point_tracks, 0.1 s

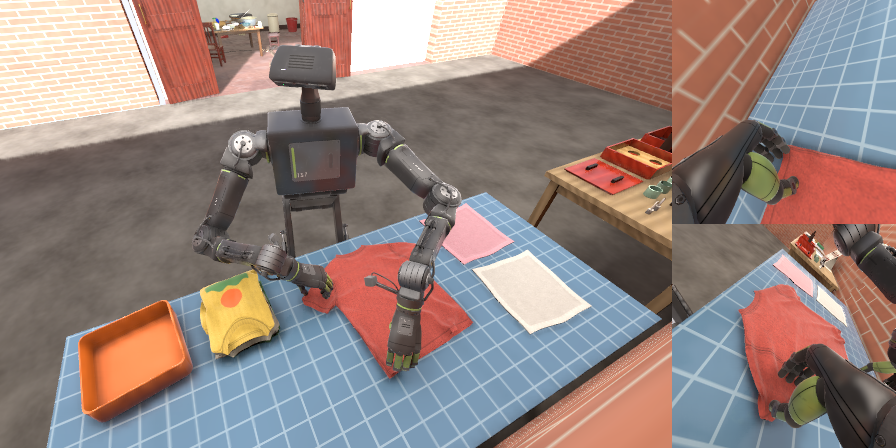R -68 202 938, 0 73 68, 95 -21 22, 35, tips 15 22 125, 21 71 125, 4 71 125, -13 73 122, -28 74 109. L 149 334 796, 1 73 69, 24 -67 70, 35, tips 15 -22 124, 21 -72 125, 4 -72 126, -13 -72 122, -27 -74 109. Base. Camera 1607, 0 -74 -68
0: (310.6, 263.7, 0.857)
1: (304.1, 291.2, 0.932)
2: (321.4, 286.7, 0.944)
3: (0.015, 0.022, 0.125)
4: (0.021, 0.071, 0.125)
5: (0.004, 0.071, 0.125)
6: (-0.013, 0.073, 0.122)
7: (-0.028, 0.074, 0.109)
10: (398.6, 328.9, 0.714)
11: (393.4, 341.4, 0.816)
12: (391.1, 361.9, 0.777)
13: (0.015, -0.022, 0.124)
14: (0.021, -0.072, 0.125)
15: (0.004, -0.072, 0.126)
16: (-0.013, -0.072, 0.122)
17: (-0.027, -0.074, 0.109)
base: (0.000, 0.000, 0.000)

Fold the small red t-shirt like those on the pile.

0: (309.9, 265.5, 0.858)
1: (303.5, 292.9, 0.933)
2: (320.7, 288.0, 0.946)
3: (0.015, 0.021, 0.124)
5: (0.004, 0.072, 0.125)
10: (398.7, 332.4, 0.715)
11: (393.8, 344.8, 0.816)
12: (390.9, 365.4, 0.777)
14: (0.021, -0.073, 0.125)
15: (0.005, -0.073, 0.126)
17: (-0.028, -0.074, 0.109)
